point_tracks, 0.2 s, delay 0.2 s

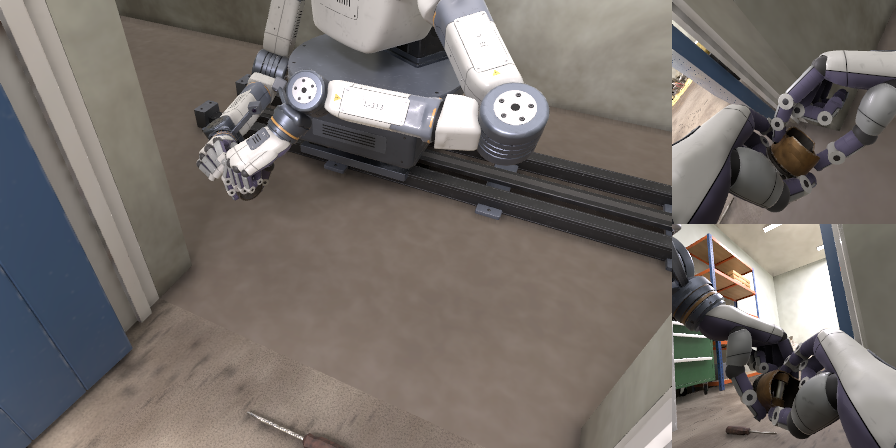R -177 -89 889, 56 72 -41, -42 -18 -89, 22, tips 9 20 124, 16 70 125, 6 45 63, -10 43 56, -22 42 51. L -165 -58 880, -13 77 63, 89 -18 41, 22, tips 31 -20 123, 19 -68 125, 6 -46 60, -10 -43 56, -22 -42 51. Base. Camera 746, 1 -74 -67
0: (212.5, 135.3, 0.939)
1: (247.9, 179.0, 0.908)
2: (234.4, 172.9, 0.870)
3: (0.009, 0.020, 0.124)
4: (0.016, 0.070, 0.125)
5: (0.006, 0.045, 0.063)
6: (-0.010, 0.043, 0.056)
7: (-0.022, 0.042, 0.051)
10: (247.2, 135.1, 0.805)
11: (257.4, 190.2, 0.888)
12: (235.6, 193.8, 0.871)
13: (0.031, -0.020, 0.123)
14: (0.019, -0.068, 0.125)
15: (0.006, -0.046, 0.060)
16: (-0.010, -0.043, 0.056)
17: (-0.022, -0.042, 0.051)
base: (0.000, 0.000, 0.000)

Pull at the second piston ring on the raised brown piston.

0: (209.6, 131.3, 0.940)
1: (242.0, 173.5, 0.901)
2: (233.2, 169.3, 0.877)
3: (0.020, 0.063, 0.107)
4: (0.021, 0.033, 0.108)
5: (0.006, 0.044, 0.063)
7: (-0.021, 0.041, 0.052)
10: (244.7, 134.6, 0.807)
11: (252.1, 189.2, 0.890)
12: (238.5, 192.3, 0.878)
13: (0.019, -0.054, 0.113)
14: (0.020, -0.039, 0.113)
15: (0.006, -0.044, 0.063)
16: (-0.011, -0.043, 0.056)
